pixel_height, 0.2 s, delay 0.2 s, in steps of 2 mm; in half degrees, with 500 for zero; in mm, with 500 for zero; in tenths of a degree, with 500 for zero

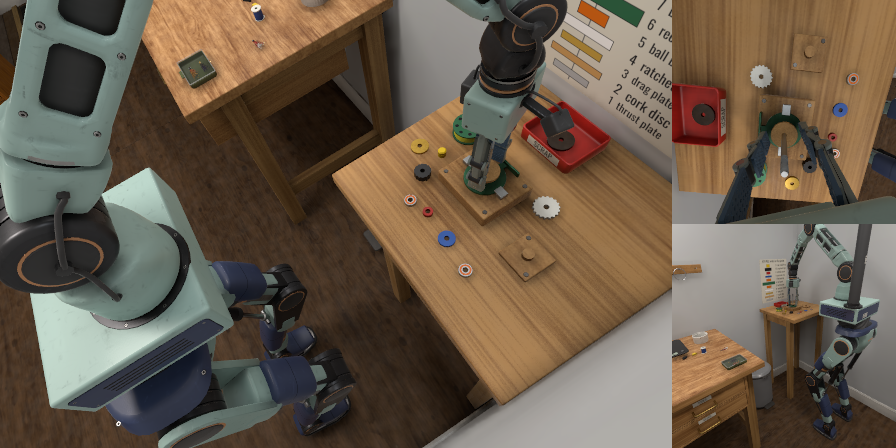R 129 590 389, 0 100 -1, -62 -1 -78, 52. Base. Camera 1479, -17 87 46, 98 19 0

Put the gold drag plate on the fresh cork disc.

R492143472 B500500500
